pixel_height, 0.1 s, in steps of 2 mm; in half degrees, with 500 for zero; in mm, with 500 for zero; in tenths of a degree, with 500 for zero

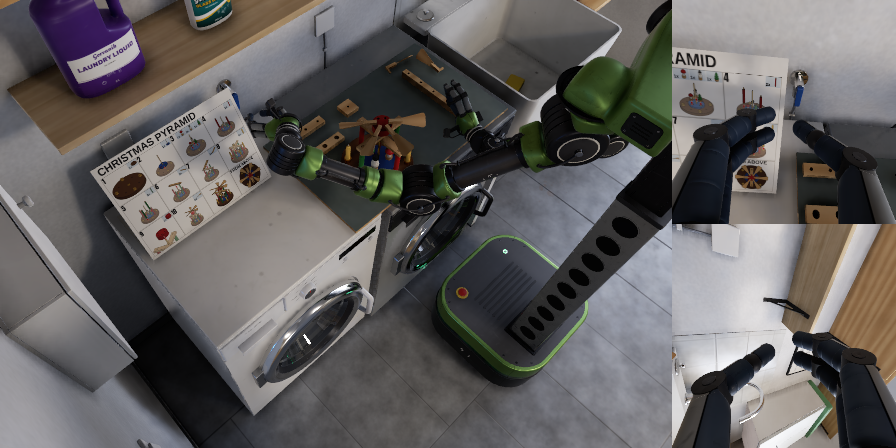R 353 1174 1172, -49 -52 70, 8 -82 -56, 17, tips 0 -18 146, 12 17 146, -12 16 147. L -188 1090 975, -62 42 66, 73 0 68, 17, tips 0 18 145, 12 -17 147, -12 -16 147. Base. Camera 2198, 1 86 51, 100 -1 0

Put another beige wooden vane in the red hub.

R448089507500500500501t500499500i500500500m500500500 L258119549500500500501t500500500i500500500m500500500 B500500500
